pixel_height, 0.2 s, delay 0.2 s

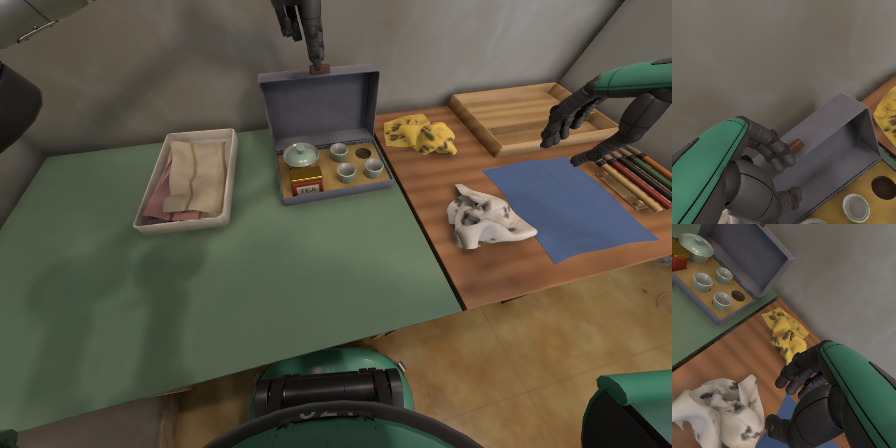R 349 217 276, 0 100 0, -43 0 90, 30, tips 15 24 124, 21 69 126, 4 70 125, -13 70 121, -28 72 109. L -34 189 492, 16 99 -2, 8 -3 -100, 23, tips 15 -28 124, 24 -65 126, 6 -66 125, -10 -40 66, -21 -39 60. Base. Head -4 44. Camera 425, 1 84 53, 100 -2 0

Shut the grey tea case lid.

R565147208500500500501i500500500m500500500l500500500 L317047235496485494501t500500500i500500500m500500500r500500500l501500500 B500500500 E501500
